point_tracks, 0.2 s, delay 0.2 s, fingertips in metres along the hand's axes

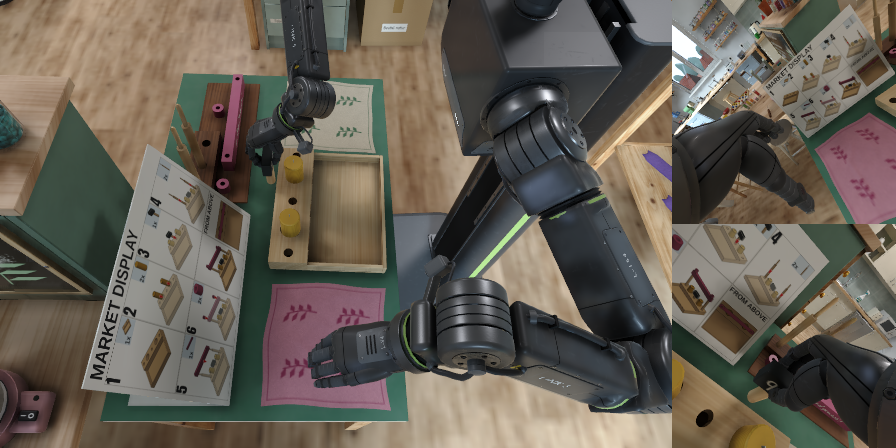R -150 -137 899, -5 47 88, -100 -3 -3, 15, tips 12 24 104, 20 51 105, 5 51 105, -9 36 47, -18 35 43. L 24 169 545, -4 47 88, 100 -4 6, 81, tips 13 10 103, 18 -89 104, 3 -90 105, -11 -90 102, -24 -88 86. Base. Camera 1644, 4 -47 -88
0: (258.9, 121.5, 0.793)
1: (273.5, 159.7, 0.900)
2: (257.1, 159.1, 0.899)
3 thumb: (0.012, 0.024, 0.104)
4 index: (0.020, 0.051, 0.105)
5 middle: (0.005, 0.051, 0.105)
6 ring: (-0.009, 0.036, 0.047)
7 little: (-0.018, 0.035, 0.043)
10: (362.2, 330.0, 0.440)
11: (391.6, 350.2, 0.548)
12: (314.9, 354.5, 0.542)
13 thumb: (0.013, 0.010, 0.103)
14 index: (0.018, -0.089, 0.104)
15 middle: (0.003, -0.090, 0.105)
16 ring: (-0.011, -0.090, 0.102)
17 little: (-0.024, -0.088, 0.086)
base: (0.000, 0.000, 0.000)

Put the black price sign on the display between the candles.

0: (284.0, 141.9, 0.787)
1: (292.7, 177.6, 0.894)
2: (283.3, 177.3, 0.893)
3 thumb: (0.014, 0.039, 0.100)
4 index: (0.019, 0.043, 0.103)
5 middle: (0.005, 0.043, 0.102)
10: (362.3, 329.9, 0.439)
11: (391.5, 350.1, 0.548)
12: (314.9, 354.4, 0.542)
